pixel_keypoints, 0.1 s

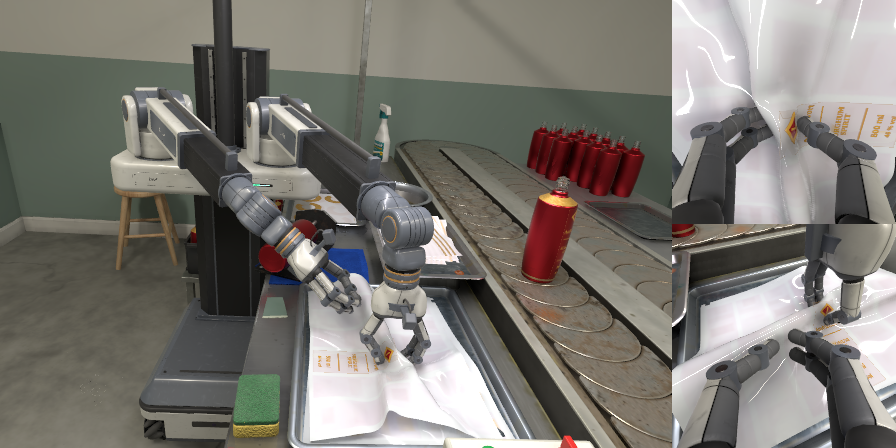R 31 147 844, 73 68 2, -29 34 -89, 9, tips 0 -14 146, 12 13 147, -12 13 147. L 101 237 773, -5 95 32, -100 -3 -5, 27, tips 0 23 144, 12 -25 146, -12 -18 145. Camera 529, 7 -92 -38

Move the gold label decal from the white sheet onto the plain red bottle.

R470549500517605503513618497t500500500i500500500m500500500 L562609501549698502560698501t500473488i500524492m500522491
